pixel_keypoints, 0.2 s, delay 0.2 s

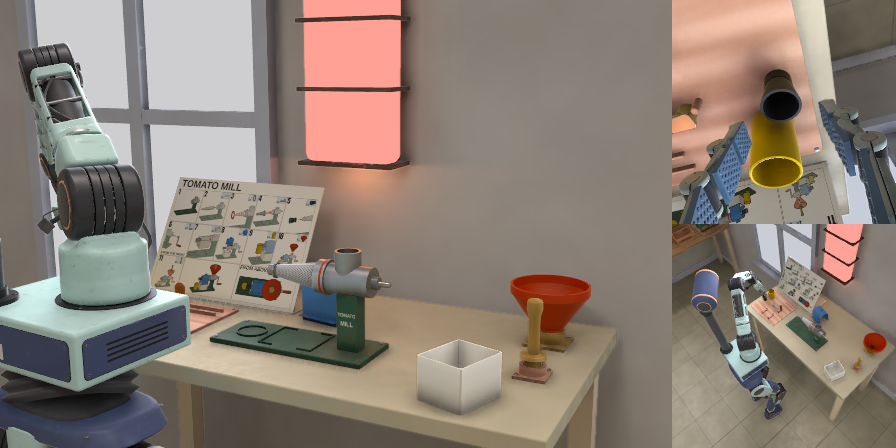R -540 109 1908, 18 86 48, -88 -8 47, 67. Base. Camera 573, -1 -98 -20

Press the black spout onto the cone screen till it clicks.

R250512502 B500500500
